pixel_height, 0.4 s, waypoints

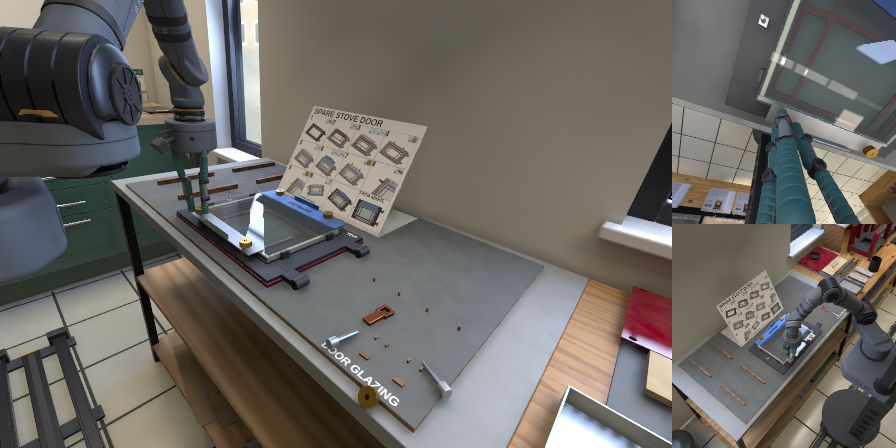R -304 316 726, 0 100 0, 93 0 37, 23. Base. Camera 385, 3 43 90, 100 -7 0

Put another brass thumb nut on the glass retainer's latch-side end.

R200205069500597500477 B500500500
